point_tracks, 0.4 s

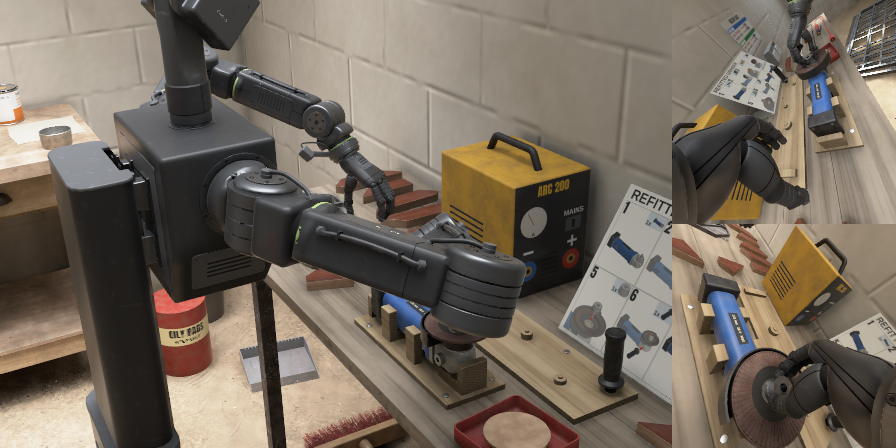R 201 152 1418, 4 92 39, 53 -35 77, 20, tips 12 23 104, 21 53 105, 6 57 105, -8 36 47, -18 35 43. L 60 -23 1691, 5 91 41, -84 -18 52, 62, tips 13 -2 104, 17 -76 105, 3 -77 105, -10 -77 102, -23 -76 91. Base. Camera 856, -5 -91 -41
0: (456.8, 249.0, 1.371)
1: (450.8, 319.9, 1.402)
2: (460.8, 309.5, 1.433)
3: (0.012, 0.023, 0.104)
4: (0.021, 0.053, 0.105)
5: (0.006, 0.057, 0.105)
6: (-0.008, 0.036, 0.047)
7: (-0.018, 0.035, 0.043)
10: (362.7, 154.1, 1.642)
11: (347.7, 207.6, 1.712)
12: (383.0, 215.0, 1.669)
13: (0.013, -0.002, 0.104)
14: (0.017, -0.076, 0.105)
15: (0.003, -0.077, 0.105)
16: (-0.010, -0.077, 0.102)
17: (-0.023, -0.076, 0.091)
base: (0.000, 0.000, 0.000)

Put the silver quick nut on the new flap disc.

0: (456.7, 248.2, 1.372)
1: (448.4, 313.9, 1.420)
2: (461.6, 311.1, 1.426)
3: (0.017, 0.042, 0.097)
4: (0.019, 0.044, 0.102)
5: (0.005, 0.044, 0.101)
6: (-0.008, 0.035, 0.047)
10: (363.2, 154.1, 1.641)
11: (348.1, 207.7, 1.711)
12: (383.5, 215.0, 1.668)
17: (-0.023, -0.078, 0.090)
